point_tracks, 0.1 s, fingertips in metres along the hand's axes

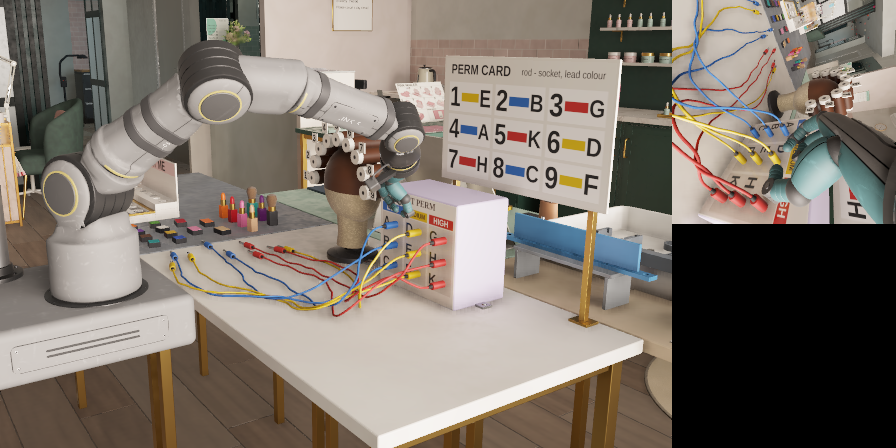R 118 -16 1281, 37 83 42, -40 -27 88, 12, tips 15 22 90, 14 57 92, 5 36 62. Base. Camera 486, 0 -97 -25
0: (377.7, 155.5, 1.231)
1: (405.5, 216.0, 1.267)
2: (397.0, 211.5, 1.295)
3 thumb: (0.015, 0.022, 0.090)
4 index: (0.014, 0.057, 0.092)
5 middle: (0.005, 0.036, 0.062)
base: (0.000, 0.000, 0.000)

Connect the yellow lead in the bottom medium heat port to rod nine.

0: (346.2, 133.1, 1.214)
1: (368.5, 198.2, 1.250)
2: (363.7, 192.5, 1.278)
3 thumb: (0.015, 0.023, 0.091)
4 index: (0.015, 0.057, 0.092)
5 middle: (0.006, 0.036, 0.062)
